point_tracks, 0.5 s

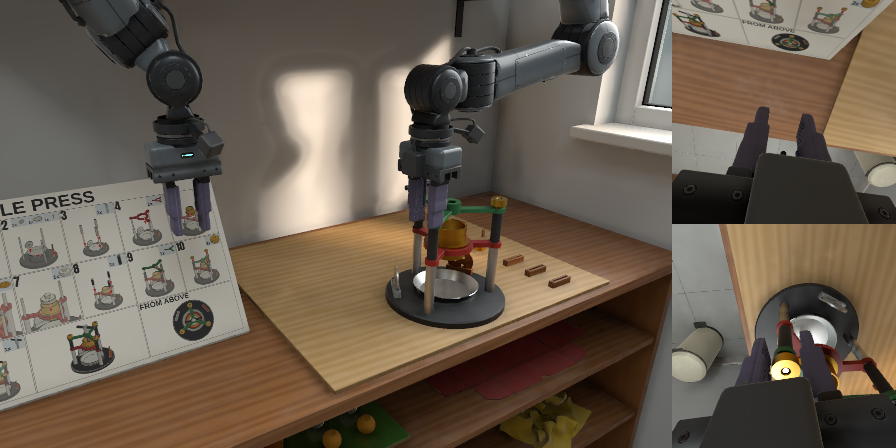R 151 -12 857, 1 94 35, -60 -28 75, 32. L -216 -1 757, 0 94 35, 86 -18 48, 30. Base. Camera 505, -1 -93 -36
0: (429.0, 144.8, 0.814)
1: (436.4, 219.9, 0.837)
2: (413.9, 211.6, 0.876)
10: (180.3, 141.9, 0.715)
11: (205.9, 219.2, 0.769)
12: (172.2, 225.3, 0.745)
base: (0.000, 0.000, 0.000)

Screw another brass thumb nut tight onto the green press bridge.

0: (437.7, 143.7, 0.821)
1: (444.8, 218.1, 0.845)
2: (422.1, 210.0, 0.883)
10: (180.5, 141.7, 0.716)
11: (206.0, 218.9, 0.770)
12: (172.4, 225.1, 0.746)
